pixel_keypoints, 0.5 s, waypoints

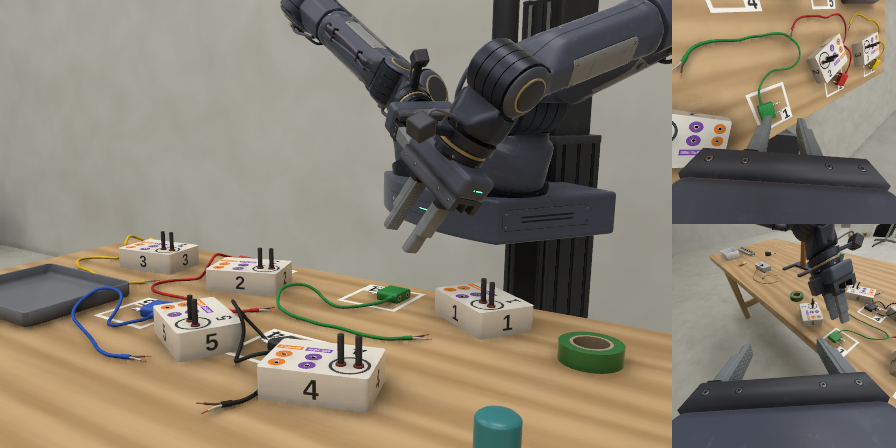R 171 -106 1004, 32 62 -72, -93 8 -35, 92. L 85 10 836, -47 77 44, -45 -63 63, 35. Camera 263, 0 -98 -20

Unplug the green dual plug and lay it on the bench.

R579333500643391500578395500 L625320535559409541591464525
